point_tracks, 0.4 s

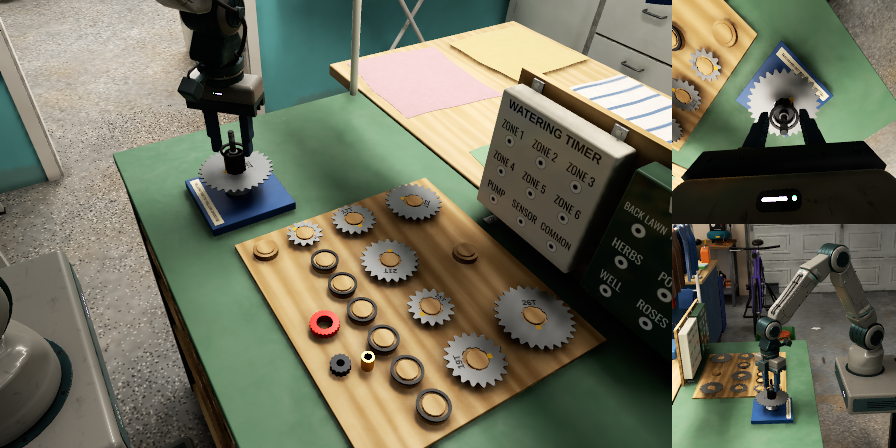R -171 -129 862, -1 74 67, -97 -16 16, 43. Base. Camera 1461, 1 -74 -67
0: (221.6, 76.7, 0.781)
1: (249.4, 147.1, 0.857)
2: (213.2, 141.7, 0.867)
base: (0.000, 0.000, 0.000)

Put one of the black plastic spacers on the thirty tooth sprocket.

0: (222.8, 83.4, 0.788)
1: (247.4, 152.2, 0.865)
2: (217.1, 147.6, 0.873)
